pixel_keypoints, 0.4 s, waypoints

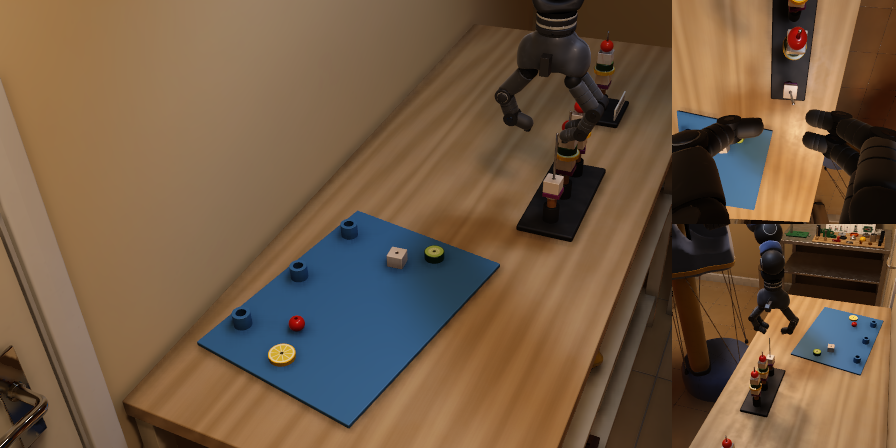R 344 -150 1361, 8 81 59, 88 22 -42, 48, tips 0 -36 158, 15 34 160, -15 34 160. Base. Camera 897, -8 -81 -58

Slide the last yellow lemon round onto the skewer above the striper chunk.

R641321464620416466660428465t500500500i500500500m500500500 B500500500
